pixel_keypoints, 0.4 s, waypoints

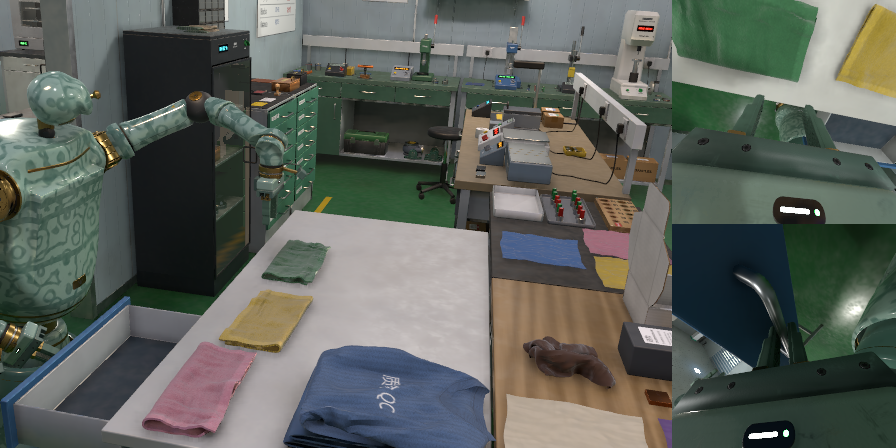R -674 336 1623, 75 48 46, -65 66 37, 12. L -188 -20 1869, -6 94 33, -21 31 -93, 54. Base. Camera 1599, 5 -94 -34

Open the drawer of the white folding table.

R174672501223697503219704500 L434427500 B500500500
